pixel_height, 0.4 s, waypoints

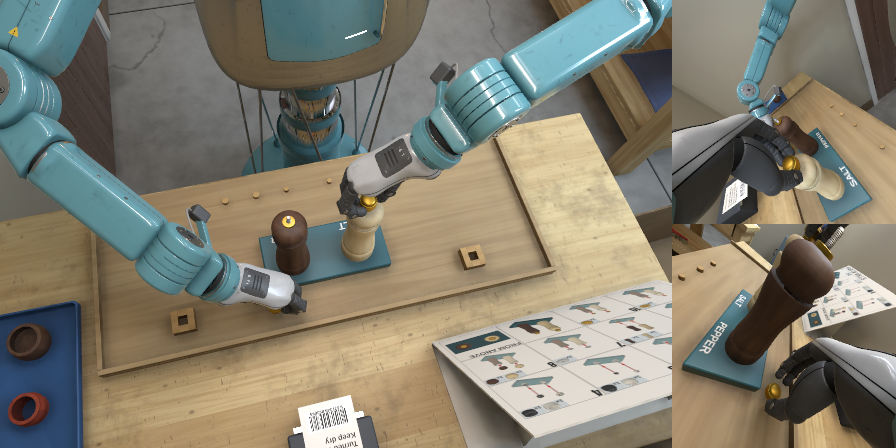R -72 775 212, -1 100 1, 99 1 -14, 31, tips 15 24 125, 23 70 125, 6 70 125. L 70 616 312, 0 100 0, 94 0 33, 19, tips 18 -29 125, 25 -65 126, 5 -62 125. Base. Camera 819, 3 91 41, 100 -4 0

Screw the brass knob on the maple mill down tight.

R272302030499501499501t500500501i500500500m500500500 L371195217500499500514t498506500i500494499m501491500 B500500500
